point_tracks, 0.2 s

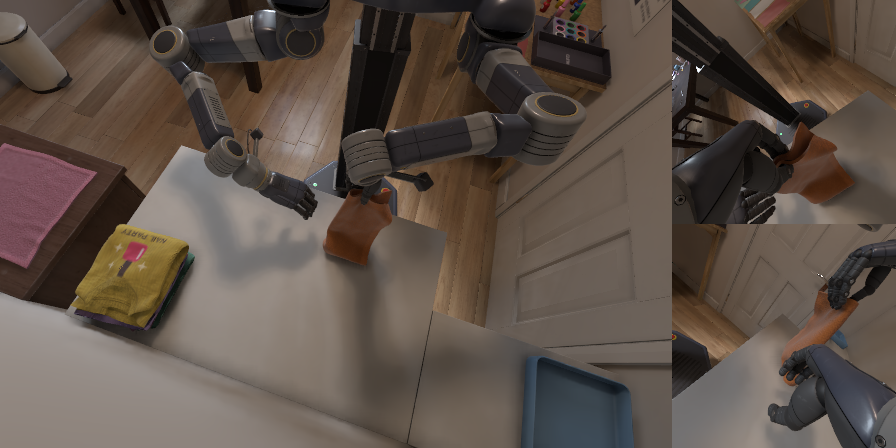R -102 -53 834, 10 44 89, 98 12 -16, 44, tips 15 17 124, 21 76 125, 4 76 125, -13 77 122, -27 80 109. L 66 -59 705, -13 60 79, -28 74 -61, 1, tips 16 -41 123, 21 -58 125, 4 -57 125, -13 -52 122, -27 -53 109. Base. Camera 1615, 7 -41 -91
0: (286.6, 178.2, 0.727)
1: (286.0, 202.1, 0.839)
2: (308.7, 204.6, 0.829)
3: (0.015, 0.017, 0.124)
4: (0.021, 0.076, 0.125)
5: (0.004, 0.076, 0.125)
6: (-0.013, 0.077, 0.122)
7: (-0.027, 0.080, 0.109)
10: (376.4, 157.0, 0.610)
11: (362.8, 200.4, 0.699)
12: (364.9, 194.1, 0.712)
13: (0.016, -0.041, 0.123)
14: (0.021, -0.058, 0.125)
15: (0.004, -0.057, 0.125)
16: (-0.013, -0.052, 0.122)
17: (-0.027, -0.053, 0.109)
base: (0.000, 0.000, 0.000)

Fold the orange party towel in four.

0: (286.7, 178.3, 0.727)
1: (286.0, 202.1, 0.840)
2: (308.8, 204.6, 0.829)
3: (0.015, 0.018, 0.124)
6: (-0.013, 0.078, 0.122)
10: (378.9, 151.5, 0.625)
11: (364.8, 195.0, 0.713)
12: (366.7, 189.2, 0.725)
13: (0.017, -0.053, 0.118)
14: (0.021, -0.049, 0.122)
15: (0.004, -0.053, 0.123)
